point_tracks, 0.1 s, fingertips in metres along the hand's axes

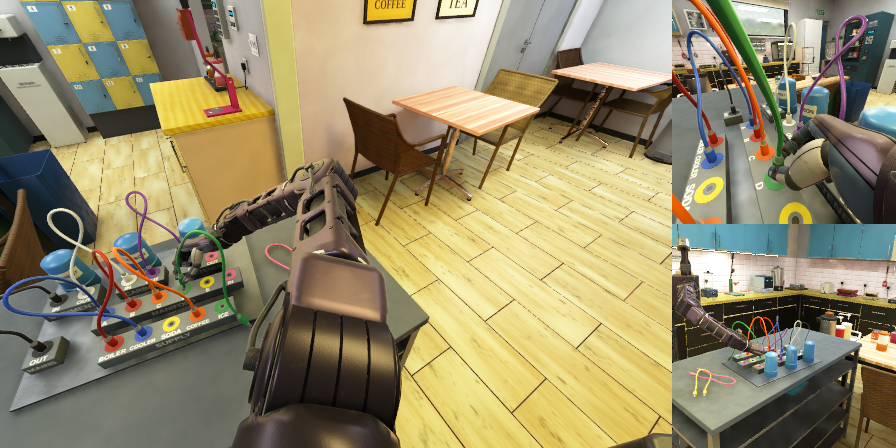R -363 125 633, -31 95 -1, -93 -30 20, 3, tips 14 29 104, 13 51 105, 6 38 53, -9 36 47, -18 35 42. Base. Head -86 41. Camera 590, 0 -75 -66
0: (197.6, 227.6, 0.634)
1: (185.5, 277.5, 0.631)
2: (177.7, 274.2, 0.636)
3 thumb: (0.014, 0.029, 0.104)
4 index: (0.013, 0.051, 0.105)
5 middle: (0.006, 0.038, 0.053)
6 ring: (-0.009, 0.036, 0.047)
7 little: (-0.018, 0.035, 0.042)
base: (0.000, 0.000, 0.000)
head: (-1.499, 0.723)

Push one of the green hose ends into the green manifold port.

0: (196.7, 227.2, 0.636)
1: (184.2, 276.7, 0.634)
2: (177.3, 273.8, 0.637)
3 thumb: (0.015, 0.041, 0.100)
4 index: (0.014, 0.038, 0.101)
6 ring: (-0.009, 0.035, 0.047)
7 little: (-0.018, 0.034, 0.043)
